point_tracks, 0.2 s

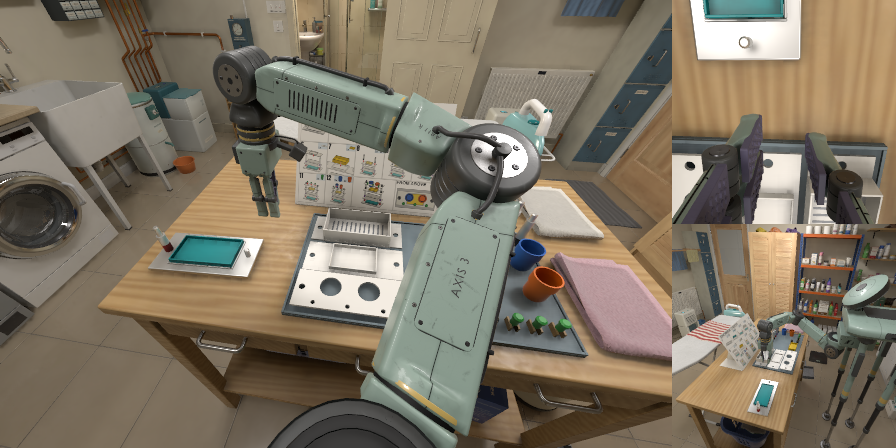R -139 -45 561, -1 74 68, 12 -67 73, 29. Base. Head 8 42. Camera 492, 0 -74 -68
0: (260.0, 150.8, 0.480)
1: (266.8, 209.5, 0.543)
2: (273.5, 195.6, 0.579)
base: (0.000, 0.000, 0.000)
head: (0.141, 0.741)

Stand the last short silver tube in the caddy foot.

0: (288.6, 147.8, 0.478)
1: (292.5, 207.0, 0.541)
2: (297.8, 193.2, 0.577)
head: (0.142, 0.741)
